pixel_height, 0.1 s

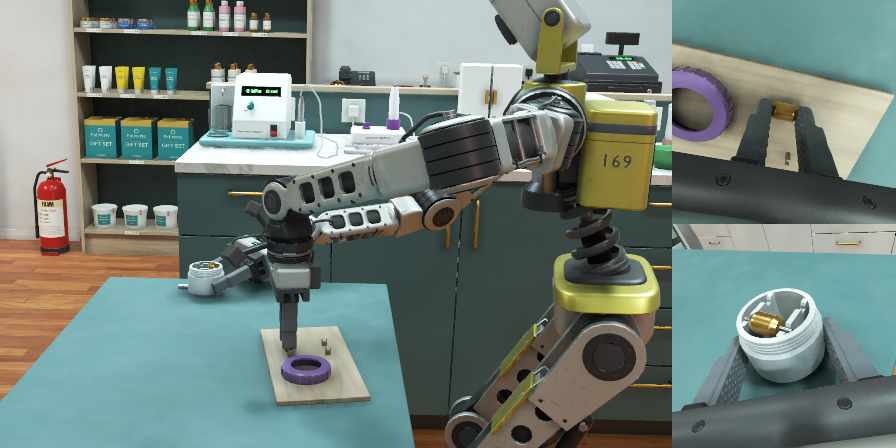R -216 469 1387, -78 31 -55, -58 0 82, 64. L -59 461 1112, 0 100 0, -17 0 98, 22. Base. Camera 493, 1 25 97, 100 -3 0

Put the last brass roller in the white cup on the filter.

R208279024500500500490 L287331041500500500478 B500500500
